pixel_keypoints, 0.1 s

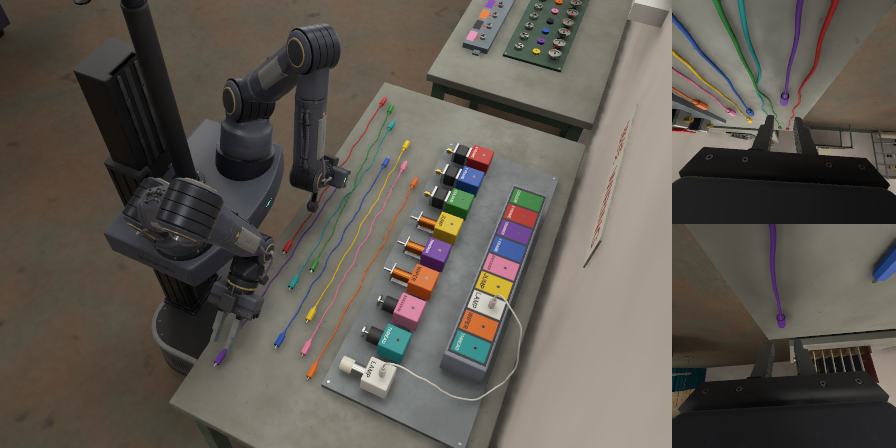R -253 259 1309, -34 94 10, 90 35 -27, 28. L 10 -148 1616, 35 -15 92, -89 -37 28, 28. Base. Camera 1262, 0 -60 -80

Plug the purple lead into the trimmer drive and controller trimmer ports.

R402604505377672505393682506 L488425509498416507510423509 B500500500
